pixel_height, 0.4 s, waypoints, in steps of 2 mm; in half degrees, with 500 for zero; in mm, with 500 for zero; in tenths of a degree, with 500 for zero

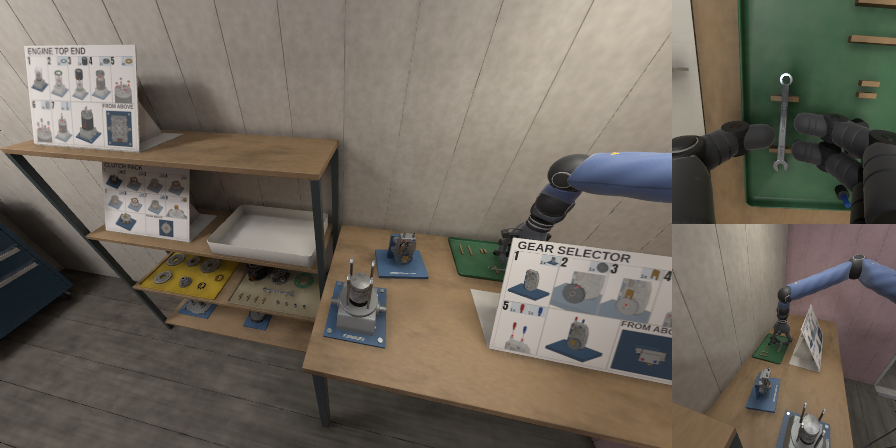R 597 598 522, -1 100 0, 19 0 98, 16, tips 0 -20 158, 15 19 160, -15 19 160. Base. Camera 1452, 0 62 79, 100 1 0

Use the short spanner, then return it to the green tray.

R505269417500500500499t500499500i500501500m500500500 B500500500
